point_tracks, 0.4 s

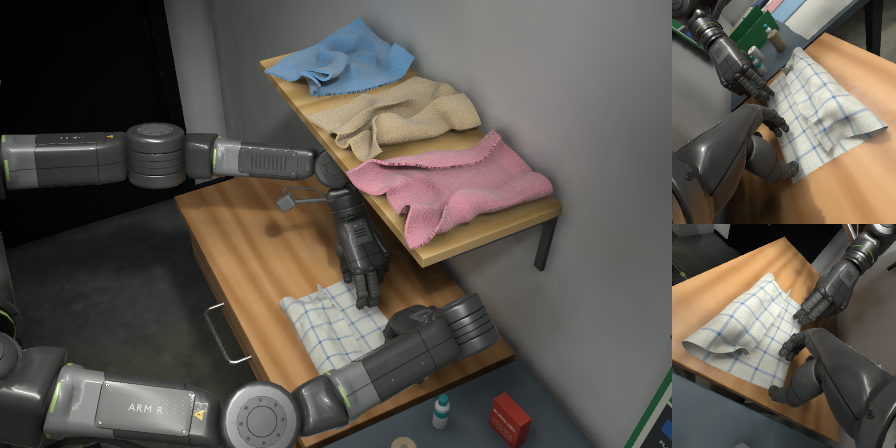R 115 220 1189, 1 73 68, -45 -61 65, 50, tips 15 14 124, 24 79 125, 6 79 125, -10 40 66, -21 39 60. L 35 115 1304, 1 75 67, -45 -59 67, 49, tips 14 -15 124, 24 -79 125, 6 -80 126, -10 -40 66, -22 -39 60. Base. Camera 1771, -1 -73 -68
0: (411.4, 311.8, 1.107)
1: (418.1, 376.5, 1.166)
2: (395.5, 344.7, 1.212)
3: (0.015, 0.014, 0.124)
4: (0.024, 0.079, 0.125)
5: (0.006, 0.079, 0.125)
6: (-0.010, 0.040, 0.066)
7: (-0.021, 0.039, 0.060)
10: (355.3, 238.4, 1.224)
11: (345.9, 275.6, 1.328)
12: (364.2, 301.4, 1.281)
13: (0.014, -0.015, 0.124)
14: (0.024, -0.079, 0.125)
15: (0.006, -0.080, 0.126)
16: (-0.010, -0.040, 0.066)
17: (-0.022, -0.039, 0.060)
base: (0.000, 0.000, 0.000)

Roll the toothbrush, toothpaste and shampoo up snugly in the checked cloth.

0: (411.4, 312.2, 1.106)
1: (418.2, 377.0, 1.165)
2: (395.5, 345.1, 1.210)
5: (0.006, 0.080, 0.125)
7: (-0.021, 0.039, 0.059)
10: (354.2, 237.7, 1.226)
11: (344.8, 274.8, 1.329)
12: (363.2, 300.7, 1.283)
13: (0.015, -0.015, 0.124)
14: (0.024, -0.080, 0.125)
17: (-0.021, -0.039, 0.060)
